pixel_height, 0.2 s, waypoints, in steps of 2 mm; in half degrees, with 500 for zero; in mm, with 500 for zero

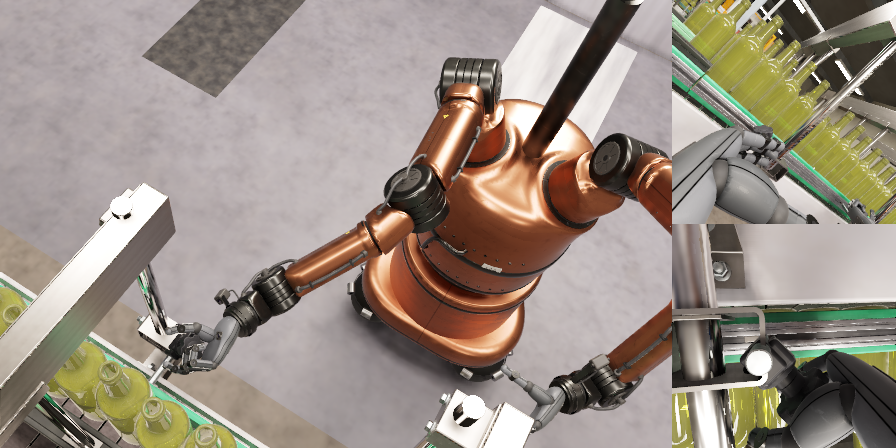R -155 1104 360, -86 -48 -18, 0 35 -94, 27, tips 13 10 104, 13 63 105, 5 36 61, -9 34 54. L 386 1091 293, -94 -15 30, 30 -1 95, 81, tips 13 10 103, 18 -89 104, 3 -89 105, -11 -90 102. Camera 2102, 9 87 48, 99 -10 0

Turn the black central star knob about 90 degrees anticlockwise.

R169350499500500500505t500496500i500501500m500500502r500500501 L500397506
